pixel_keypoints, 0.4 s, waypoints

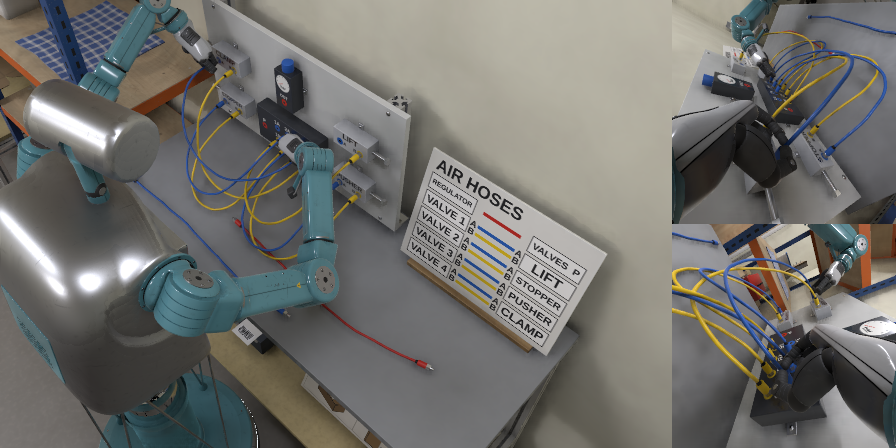R -96 -167 1678, 14 18 97, -64 -74 23, 0, tips 17 37 106, 19 54 109, 7 45 62. L -338 -413 1748, 17 33 93, -77 -55 33, 0, tips 18 -37 106, 20 -53 108, 6 -45 63. Base. Camera 1337, 0 -64 -77

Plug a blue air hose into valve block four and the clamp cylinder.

R458376503470402503465393503t501511494i503490494m500500500 L361225504374262504379267504t501489495i501510494m500500500 B500500500
